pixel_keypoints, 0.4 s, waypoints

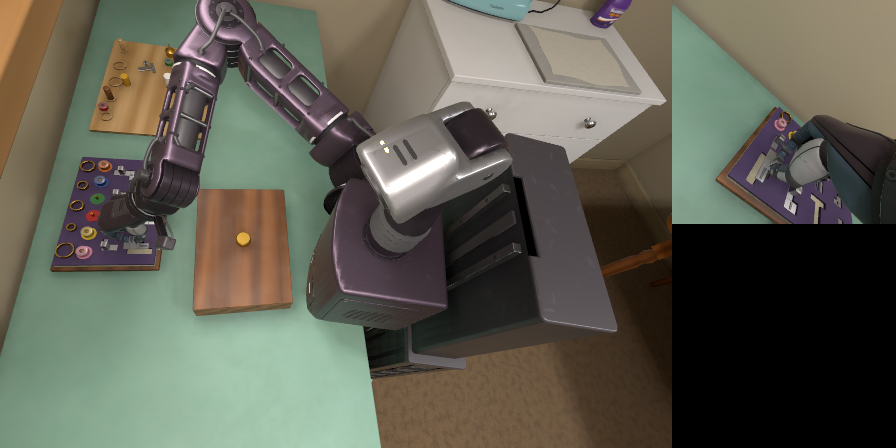R -374 26 619, -23 43 87, -97 -2 -24, 1, tips 13 30 105, 14 49 105, 5 37 60, -9 34 53, -18 33 48. Base. Camera 1490, 23 -44 -87

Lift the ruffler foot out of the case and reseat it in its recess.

R275480512303524508293524510t500504500i500496499m500500501r500500500l500500500 B500500500
